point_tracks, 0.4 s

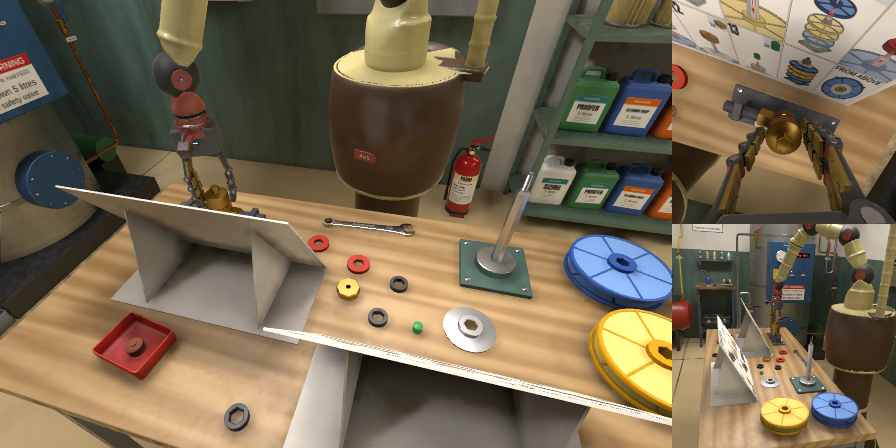R -288 -70 814, 3 75 66, -99 10 -7, 62. Camera 580, -3 -75 -66
0: (200.7, 149.1, 0.735)
1: (232.6, 192.2, 0.816)
2: (197.8, 195.5, 0.811)

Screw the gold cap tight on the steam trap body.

0: (200.8, 148.8, 0.735)
1: (228.2, 184.9, 0.840)
2: (202.3, 202.6, 0.789)
